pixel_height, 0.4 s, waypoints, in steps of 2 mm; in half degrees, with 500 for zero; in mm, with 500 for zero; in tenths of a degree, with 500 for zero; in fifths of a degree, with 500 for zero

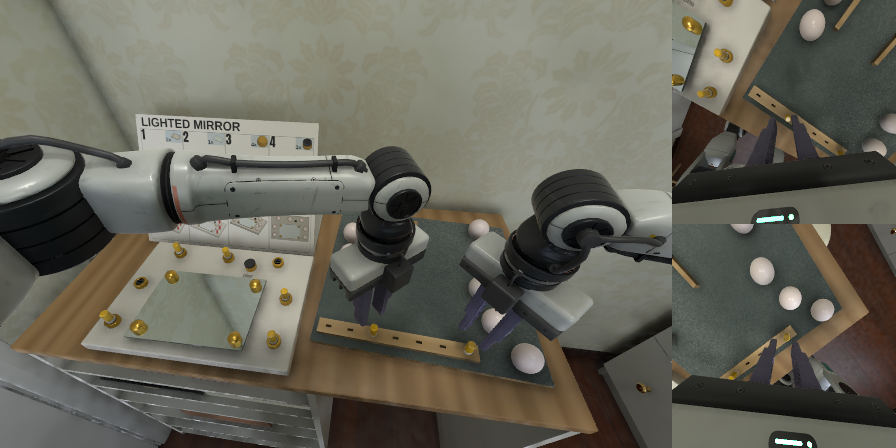R 226 434 202, -1 100 0, 55 1 -84, 27. L 57 430 236, -1 100 0, 84 1 55, 27. Base. Head -11 44. Camera 1345, 0 70 72, 100 0 0

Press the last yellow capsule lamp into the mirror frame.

R477336447500501499500 L376319447500500499500 B500500500
